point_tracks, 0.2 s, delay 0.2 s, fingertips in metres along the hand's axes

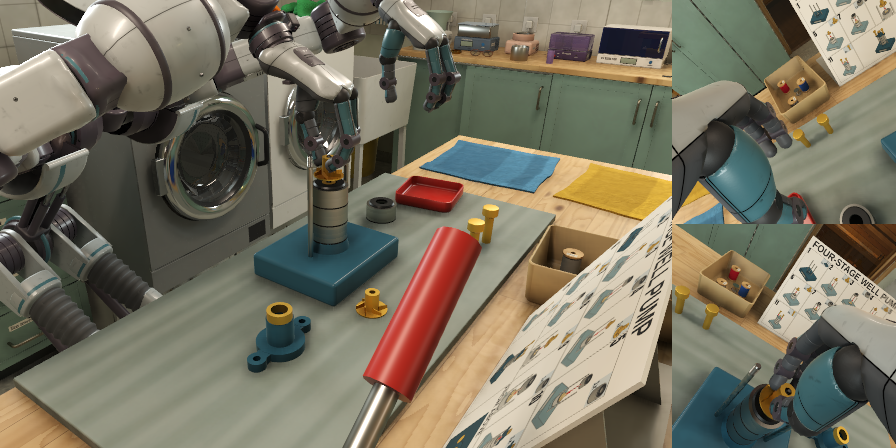R -13 -103 828, 5 91 40, 82 20 -54, 8, tips 22 45 152, 34 71 154, 8 75 154. L 135 -227 973, -2 90 44, -81 -27 51, 61, tips 21 -17 153, 34 -98 154, 9 -99 155. Camera 1374, 1 -90 -44
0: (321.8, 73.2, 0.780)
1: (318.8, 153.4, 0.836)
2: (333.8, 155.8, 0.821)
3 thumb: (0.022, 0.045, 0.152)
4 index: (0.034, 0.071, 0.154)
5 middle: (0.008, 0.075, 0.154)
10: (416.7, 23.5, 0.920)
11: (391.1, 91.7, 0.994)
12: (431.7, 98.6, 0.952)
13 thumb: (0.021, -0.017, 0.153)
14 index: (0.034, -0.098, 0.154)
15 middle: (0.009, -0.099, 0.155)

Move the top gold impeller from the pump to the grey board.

0: (320.5, 36.0, 0.757)
1: (320.2, 121.4, 0.811)
2: (331.2, 122.6, 0.800)
3 thumb: (0.025, 0.074, 0.139)
4 index: (0.031, 0.057, 0.148)
5 middle: (0.007, 0.058, 0.146)
10: (421.4, 7.6, 0.908)
11: (395.1, 77.9, 0.982)
12: (436.8, 84.1, 0.940)
15 middle: (0.009, -0.098, 0.155)
